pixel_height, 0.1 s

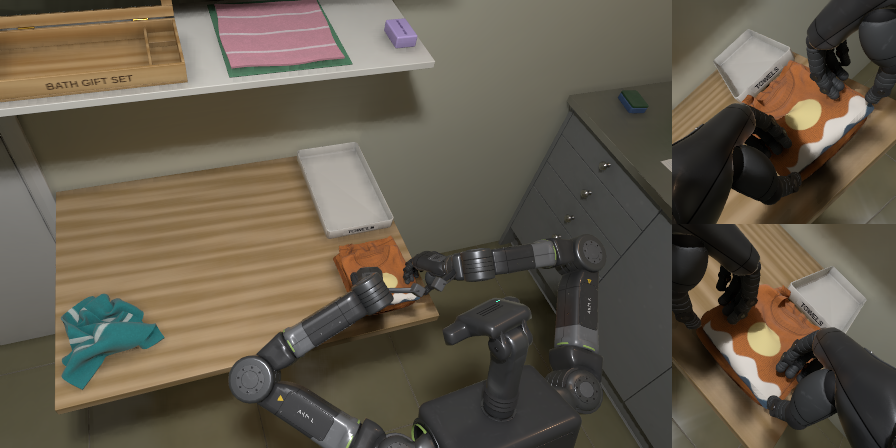R 314 1149 753, -10 99 -6, -62 -2 78, 30, tips 15 24 124, 21 70 126, 4 70 126, -13 70 122, -28 72 109. L 202 1150 711, 12 99 2, 4 1 -100, 31, tips 15 -24 124, 21 -70 125, 4 -70 126, -13 -71 122, -28 -72 109. Base. Camera 1244, 7 77 63, 100 -9 0

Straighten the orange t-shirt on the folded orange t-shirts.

R416286099501500500499t500500500i500500500m500500500l500500500 L374298098501500500501t500500500r500500500l500500500 B467500500
